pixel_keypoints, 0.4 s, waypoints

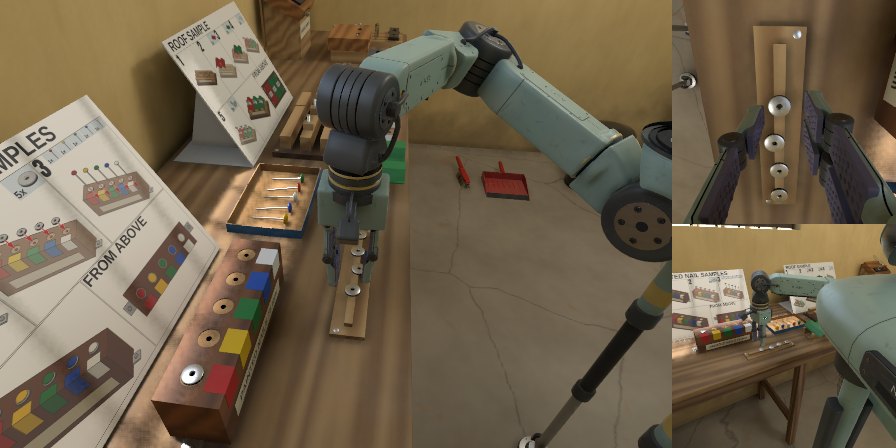R 21 64 579, -1 78 62, -99 -9 9, 33. Base. Camera 479, 1 -78 -62

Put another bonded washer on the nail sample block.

R520473528535575524498570524 B500500500
